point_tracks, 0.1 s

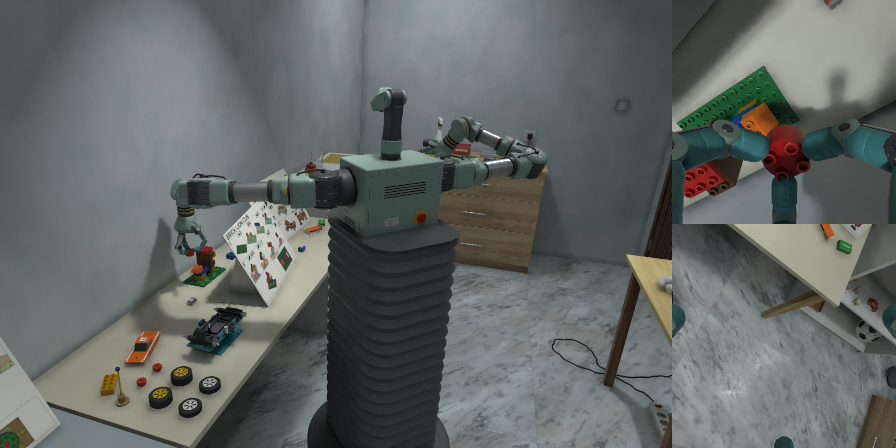R 364 -218 1949, -50 62 60, 32 -51 80, 142, tips 0 -82 147, 71 41 147, -71 41 147. L -543 104 1772, -2 93 37, -36 33 -87, 26, tips 0 22 132, 17 -10 132, -18 -10 132. Base. Camera 901, 2 -93 -37
0: (442.8, 148.7, 1.877)
1: (420.6, 178.3, 1.884)
2: (427.3, 161.6, 2.014)
3: (0.000, -0.082, 0.147)
4: (0.071, 0.041, 0.147)
5: (-0.071, 0.041, 0.147)
10: (186.0, 220.9, 1.728)
11: (185.2, 253.4, 1.752)
12: (192.9, 248.6, 1.792)
13: (0.000, 0.022, 0.132)
14: (0.017, -0.010, 0.132)
15: (-0.018, -0.010, 0.132)
base: (0.000, 0.000, 0.000)

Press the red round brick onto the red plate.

0: (442.9, 148.7, 1.877)
1: (420.6, 178.3, 1.884)
2: (427.4, 161.7, 2.014)
10: (196.0, 215.6, 1.789)
11: (196.3, 246.4, 1.819)
12: (201.1, 243.3, 1.847)
13: (0.000, 0.010, 0.125)
14: (0.000, 0.000, 0.119)
15: (-0.001, -0.001, 0.119)
